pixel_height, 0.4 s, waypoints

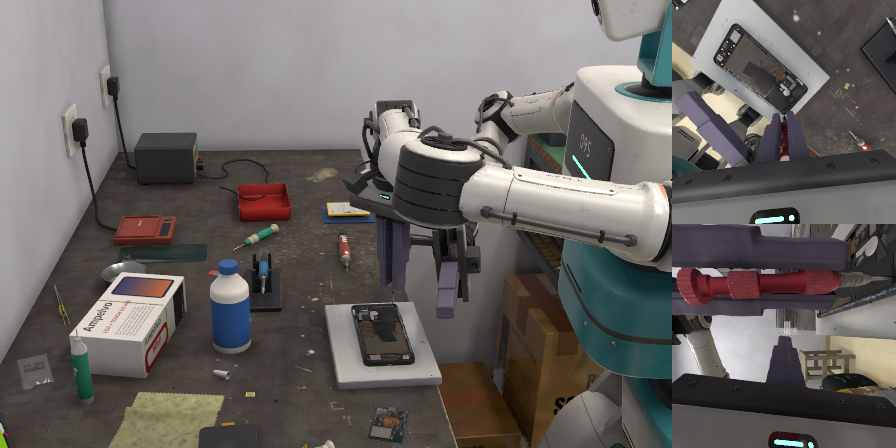R 162 560 969, -19 6 -98, 16 99 3, 0. L 95 574 1084, 3 100 6, -81 -1 58, 11. Base. Camera 646, 0 41 91, 100 -1 0

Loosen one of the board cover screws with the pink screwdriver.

R444308087500500499501 L394280069500392499489 B500500500
